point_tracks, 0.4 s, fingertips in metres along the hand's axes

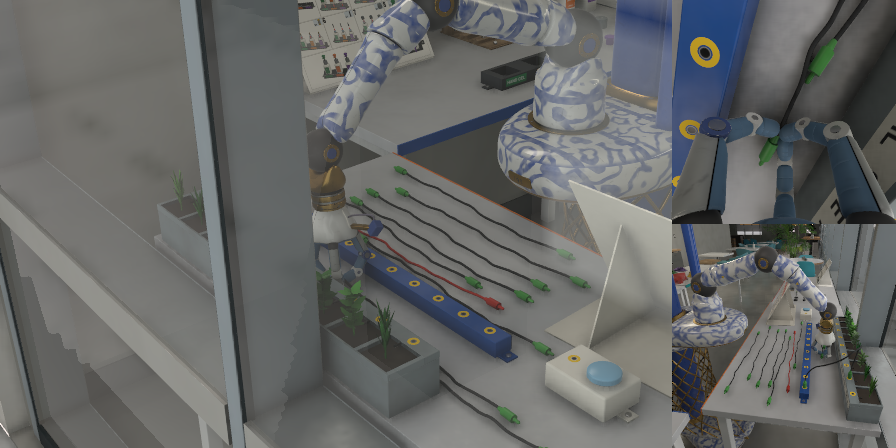R 8 108 1936, 13 94 33, -88 26 -40, 3, tips 0 -14 132, 2 2 132, -9 7 130. Base. Camera 1013, -5 -88 -47
0: (330.9, 220.6, 1.897)
1: (345.2, 281.4, 1.941)
2: (334.1, 285.0, 1.932)
3 thumb: (0.000, -0.014, 0.132)
4 index: (0.002, 0.002, 0.132)
5 middle: (-0.009, 0.007, 0.130)
base: (0.000, 0.000, 0.000)

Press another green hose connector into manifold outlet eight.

0: (343.6, 193.2, 1.897)
1: (357.4, 255.3, 1.938)
2: (346.8, 257.6, 1.934)
3 thumb: (0.000, -0.009, 0.129)
4 index: (-0.004, -0.002, 0.128)
5 middle: (-0.007, 0.005, 0.129)
